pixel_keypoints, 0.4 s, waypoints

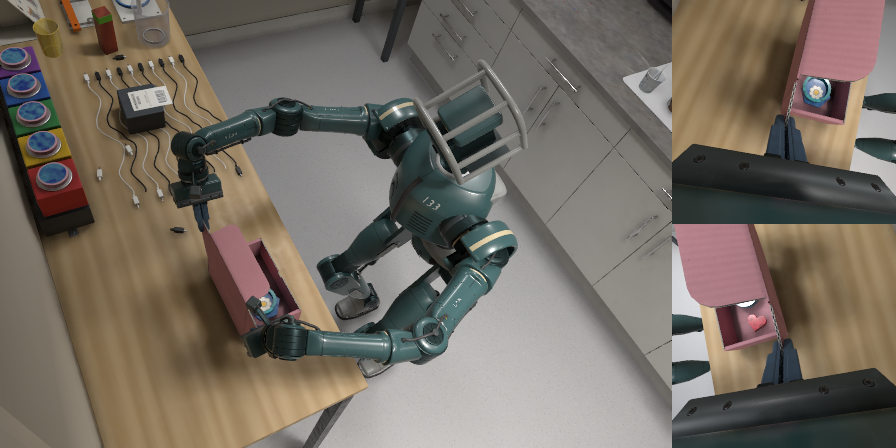R -325 3 1418, 5 86 51, -89 27 -37, 2. L -177 241 1294, -42 8 90, 83 -35 42, 2. Base. Camera 1415, 17 -53 -83

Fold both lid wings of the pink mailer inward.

R384435511383501504376499509 L457639524431642511428651511 B500500500
